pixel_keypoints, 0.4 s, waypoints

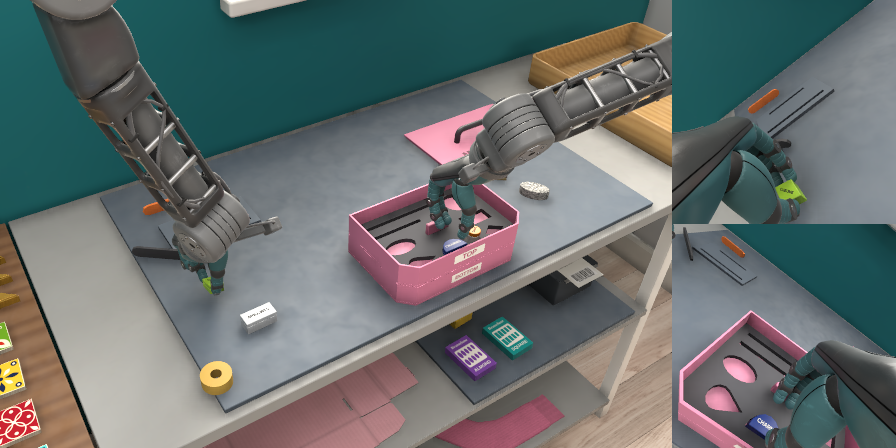R 181 1 1083, 7 83 55, -54 -43 72, 28, tips 15 24 125, 23 66 126, 7 69 126, -11 41 60. L -191 86 1075, 0 77 64, 47 57 -68, 17, tips 15 -30 124, 25 -61 125, 6 -63 125, -10 -42 56. Base. Camera 1560, 0 -77 -64

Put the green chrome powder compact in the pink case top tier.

R614377510622489511604472508t500502499i500499499m499498499r501499505 L364475487377574493372561484t502487497i499507498m499506498r500500500 B500500500
